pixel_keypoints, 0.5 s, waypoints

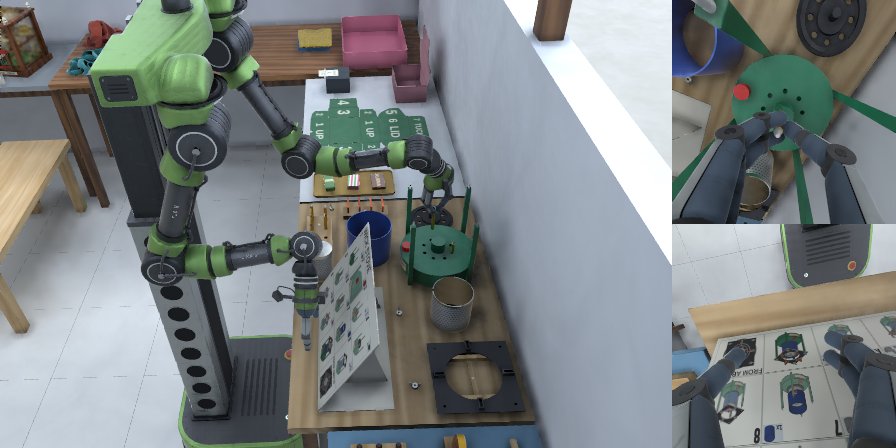R -68 268 1518, 4 76 65, 6 -65 76, 87, tips 0 -53 146, 12 52 147, -12 52 147. L 298 -45 1764, 4 75 66, 93 -26 25, 0, tips 0 7 145, 12 -5 146, -12 -5 146. Base. Camera 1327, -4 -76 -65

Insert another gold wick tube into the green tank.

R470607500471681498475628502t500500500i500501500m500501500 L620451514620497514614499514t500498499i500502499m500502499 B500500500
